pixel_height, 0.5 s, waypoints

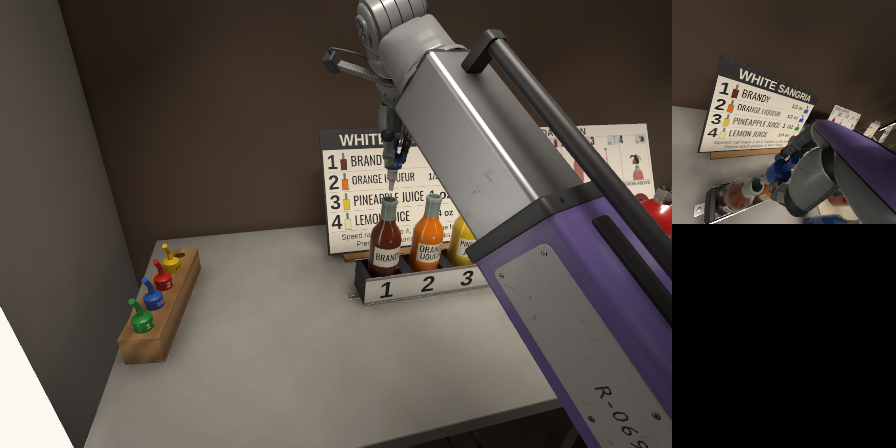R 104 181 592, 0 100 0, 47 0 88, 21, tips 14 29 122, 23 65 123, 6 64 122, -8 28 65, -17 31 57. Base. Camera 466, 1 46 89, 100 -3 0

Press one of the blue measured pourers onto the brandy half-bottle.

R392176252500500500485t503521493i499488497m500489496r500500499l500500501 B500500500
